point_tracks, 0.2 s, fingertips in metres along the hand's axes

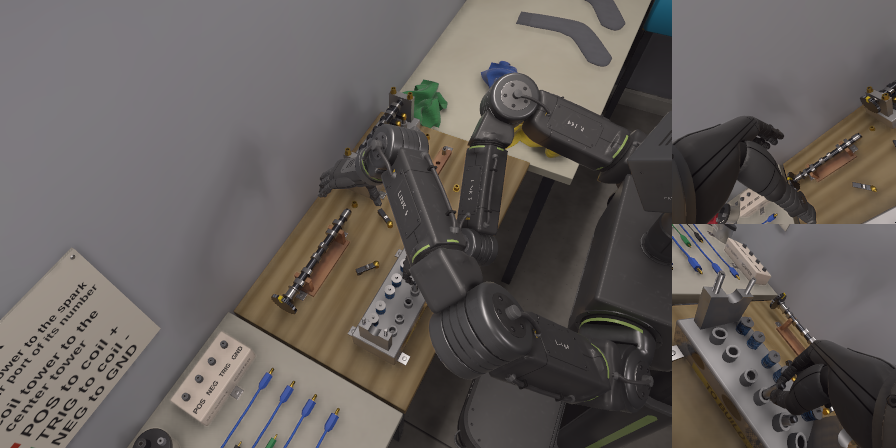R 180 132 1096, 7 54 84, -96 -20 21, 1, tips 13 30 104, 13 49 105, 5 38 53, -8 35 47, -18 34 43. L 33 -58 918, 10 55 83, 88 33 -33, 81, tips 13 10 103, 18 -89 104, 3 -90 105, -11 -90 102, -24 -88 86. Base. Camera 1108, -10 -55 -83
0: (419.2, 255.5, 0.996)
1: (419.6, 282.6, 1.094)
2: (410.4, 280.5, 1.098)
3 thumb: (0.013, 0.030, 0.104)
4 index: (0.013, 0.049, 0.105)
5 middle: (0.005, 0.038, 0.053)
6 ring: (-0.008, 0.035, 0.047)
7 little: (-0.018, 0.034, 0.043)
10: (347.2, 149.3, 0.819)
11: (376.7, 200.7, 0.902)
12: (329.0, 184.0, 0.935)
13 thumb: (0.013, 0.010, 0.103)
14 index: (0.018, -0.089, 0.104)
15 middle: (0.003, -0.090, 0.105)
16 ring: (-0.011, -0.090, 0.102)
17 little: (-0.024, -0.088, 0.086)
base: (0.000, 0.000, 0.000)

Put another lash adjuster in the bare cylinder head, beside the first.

0: (419.2, 257.0, 1.000)
1: (419.4, 283.7, 1.099)
2: (410.6, 281.7, 1.103)
3 thumb: (0.015, 0.043, 0.099)
4 index: (0.015, 0.037, 0.101)
5 middle: (0.005, 0.037, 0.053)
6 ring: (-0.008, 0.034, 0.047)
